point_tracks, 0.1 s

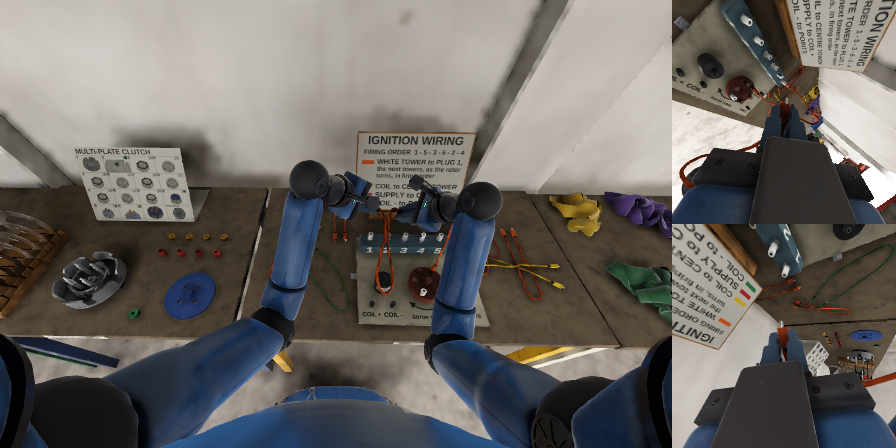R 182 -26 690, -41 7 91, -39 89 -25, 13. L 92 -48 647, 63 15 76, 45 -87 -21, 13. Base. Head 0 52. Camera 850, 0 -62 -79
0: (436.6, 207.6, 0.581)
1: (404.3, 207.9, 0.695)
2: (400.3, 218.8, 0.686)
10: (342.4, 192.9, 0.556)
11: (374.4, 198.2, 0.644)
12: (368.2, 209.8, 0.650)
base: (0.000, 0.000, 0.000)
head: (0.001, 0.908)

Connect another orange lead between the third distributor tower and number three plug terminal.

0: (454.9, 192.2, 0.612)
1: (414.4, 198.2, 0.713)
2: (412.1, 203.9, 0.704)
10: (364.0, 195.3, 0.556)
11: (392.9, 201.9, 0.643)
12: (390.9, 209.7, 0.644)
